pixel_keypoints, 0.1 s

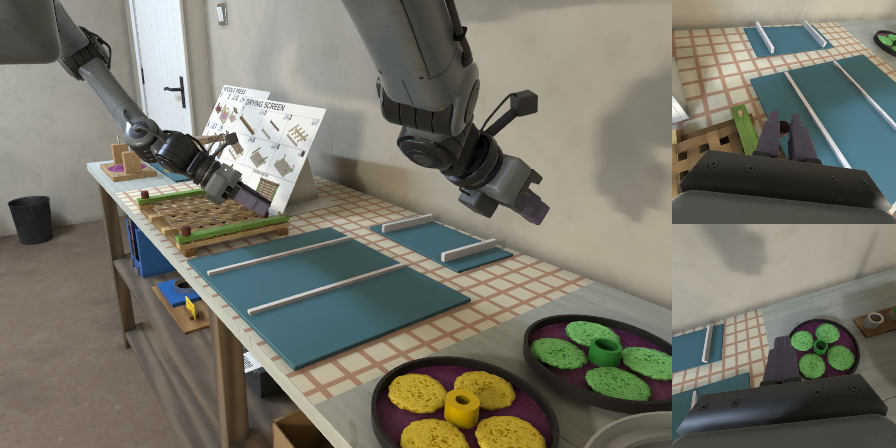R 264 -17 671, 74 42 53, 43 30 -85, 0. L -158 -38 1097, 83 52 21, 3 33 -94, 17. Base. Camera 418, 0 -94 -33

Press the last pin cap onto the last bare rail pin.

R644415500 L376422531423466542424462526 B500500500
